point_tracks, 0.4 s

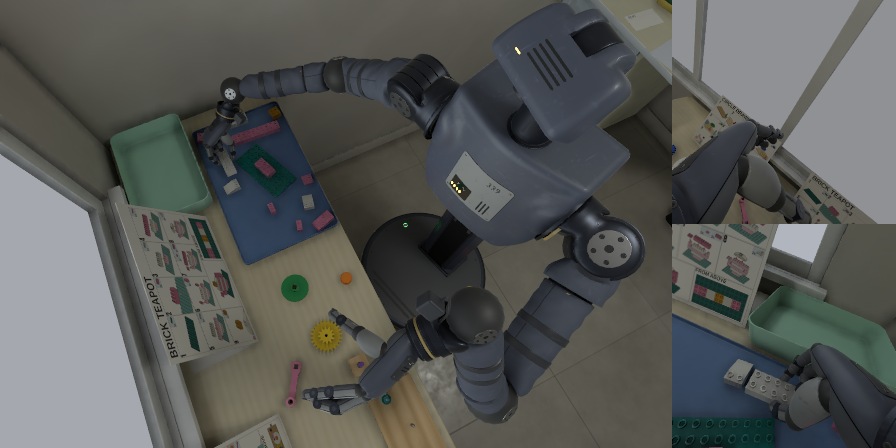R -349 -204 1263, 15 62 77, -89 42 -16, 14, tips 15 27 124, 15 68 125, 7 44 66, -10 40 59, -21 40 53. L -18 192 589, -83 -8 55, 29 -91 31, 96, tips 15 12 123, 21 -106 124, 4 -106 125, -13 -107 122, -28 -104 102. Base. Camera 1160, 0 -36 -93
0: (209.3, 127.5, 1.171)
1: (229.3, 156.1, 1.266)
2: (219.2, 160.3, 1.261)
3: (0.015, 0.027, 0.124)
4: (0.015, 0.068, 0.125)
5: (0.007, 0.044, 0.066)
6: (-0.010, 0.040, 0.059)
7: (-0.021, 0.040, 0.053)
10: (398.1, 377.4, 0.524)
11: (334.4, 315.0, 0.607)
12: (310.9, 394.6, 0.571)
13: (0.015, 0.012, 0.123)
14: (0.021, -0.106, 0.124)
15: (0.004, -0.106, 0.125)
16: (-0.013, -0.107, 0.122)
17: (-0.028, -0.104, 0.102)
base: (0.000, 0.000, 0.000)

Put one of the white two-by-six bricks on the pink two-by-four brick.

0: (234.9, 127.9, 1.147)
1: (253.9, 155.5, 1.243)
2: (248.8, 159.3, 1.239)
3: (0.017, 0.042, 0.120)
4: (0.017, 0.053, 0.121)
5: (0.007, 0.045, 0.064)
6: (-0.011, 0.042, 0.057)
7: (-0.021, 0.041, 0.051)
10: (398.9, 377.3, 0.524)
11: (335.0, 314.9, 0.607)
12: (311.5, 394.5, 0.571)
